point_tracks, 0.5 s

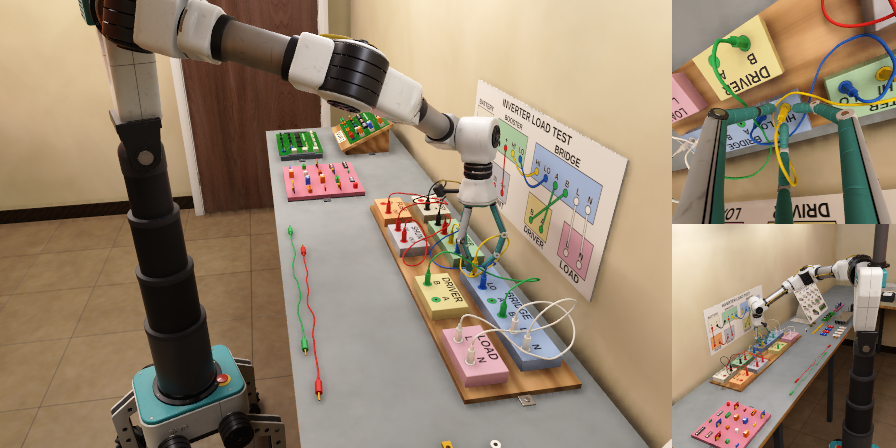R 316 89 1163, 6 94 33, 71 -27 65, 30, tips 0 -21 200, 19 11 200, -18 11 200. Base. Camera 703, -2 -88 -47
0: (475.5, 212.2, 1.123)
1: (467.9, 265.8, 1.146)
2: (479.5, 258.7, 1.179)
3: (0.000, -0.021, 0.200)
4: (0.019, 0.011, 0.200)
5: (-0.018, 0.011, 0.200)
base: (0.000, 0.000, 0.000)

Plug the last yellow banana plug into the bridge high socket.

0: (478.6, 215.7, 1.111)
1: (470.3, 268.4, 1.144)
2: (477.9, 258.9, 1.181)
3: (0.000, -0.022, 0.200)
4: (0.018, 0.011, 0.199)
5: (-0.019, 0.011, 0.200)
